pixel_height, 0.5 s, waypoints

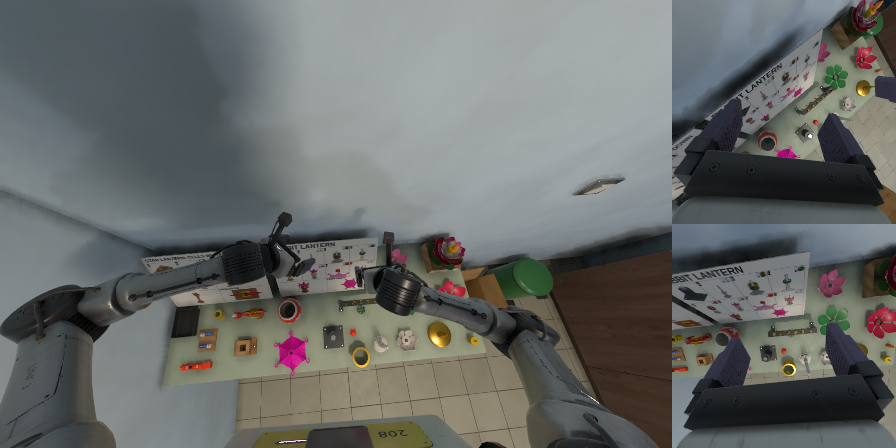R 112 620 131, -6 91 42, 99 0 14, 94. L -110 590 176, 44 81 38, 74 -9 -67, 94. Base. Camera 1058, 0 91 40, 100 0 0

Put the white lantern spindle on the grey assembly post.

R378286396499489499460 L295251468
